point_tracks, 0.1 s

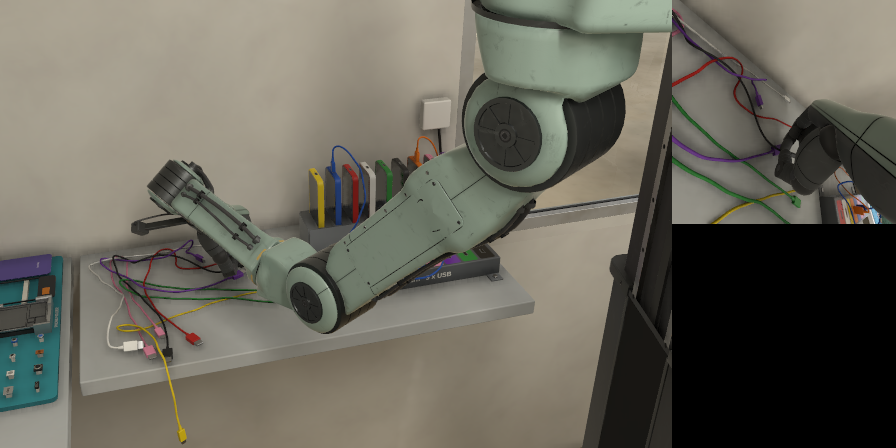R -181 85 1422, 31 86 41, 13 -47 87, 0, tips 22 48 129, 25 62 131, 8 54 75, -13 52 68. Camera 1612, -1 -88 -47
0: (211.5, 213.3, 1.373)
1: (235.0, 272.4, 1.414)
2: (237.7, 266.8, 1.431)
3: (0.022, 0.048, 0.129)
4: (0.025, 0.062, 0.131)
5: (0.008, 0.054, 0.075)
6: (-0.013, 0.052, 0.068)

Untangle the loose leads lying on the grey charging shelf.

0: (213.7, 212.1, 1.378)
1: (237.4, 270.4, 1.421)
2: (239.3, 264.7, 1.439)
3: (0.024, 0.063, 0.120)
4: (0.028, 0.048, 0.121)
